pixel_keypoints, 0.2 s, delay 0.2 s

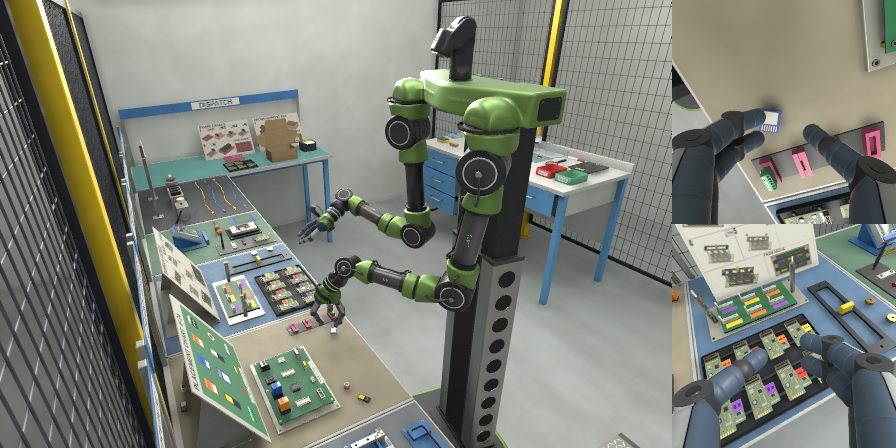R -136 59 1731, -79 57 22, -5 -43 90, 30, tips 0 -24 145, 12 23 146, -12 23 146. L -26 340 1479, 2 89 45, -100 3 -2, 34, tips 0 26 146, 12 -25 147, -12 -25 147. Base. Camera 1866, -5 -90 -43

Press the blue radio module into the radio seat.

R489495500466525497466515503t500500500i500500501m500500501 L494605518490647517502646514t500500500i500500500m500500500 B500500500
